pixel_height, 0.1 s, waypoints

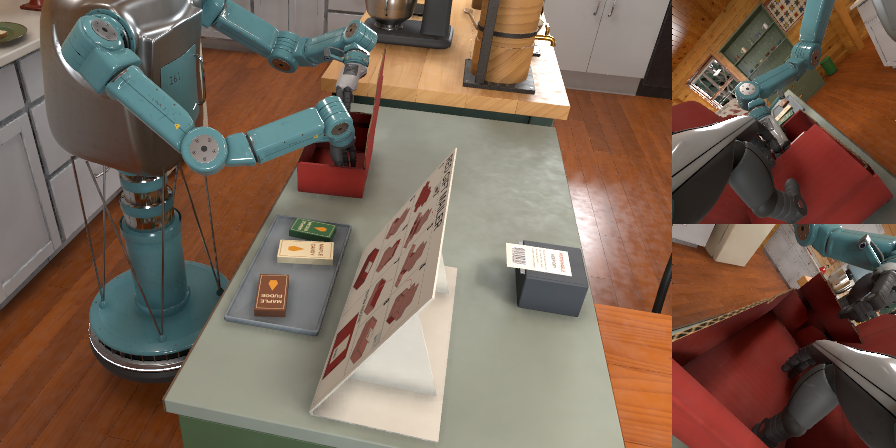R 53 722 1301, 18 98 -2, 16 -1 99, 80, tips 18 -3 124, 21 94 125, 4 92 125. L 42 628 1414, -4 97 -24, 16 24 96, 28, tips 17 -17 107, 16 -77 107, 6 -44 74. Base. Camera 739, 2 56 83, 100 -4 0

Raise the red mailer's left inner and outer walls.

R344177004501500501485t497508501i502502500m500499500 L342118110500500500501t500501500i500500501 B500500500
